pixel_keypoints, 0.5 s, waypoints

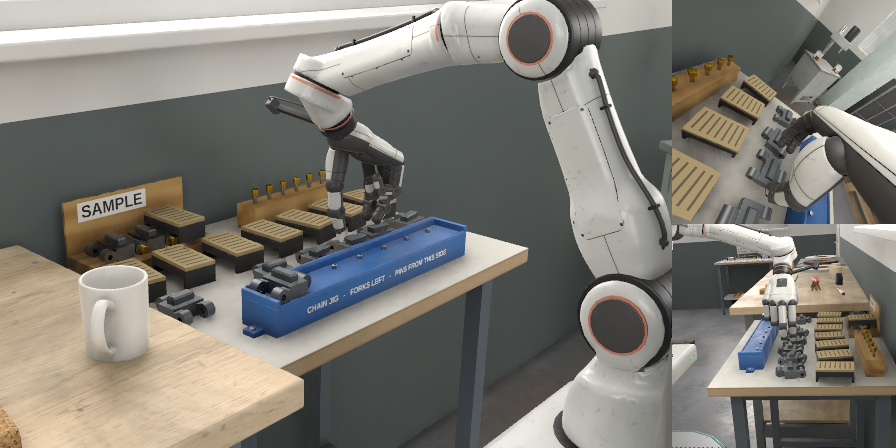R 37 -13 1521, -2 95 32, 67 -22 71, 66, tips 21 23 177, 34 110 178, 9 110 178, -14 57 93, -30 56 85. Base. Camera 538, 2 -95 -32

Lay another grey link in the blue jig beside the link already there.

R522411506503516505536498507t500494500i500506500m500505500r500500500l500500500 B500500500
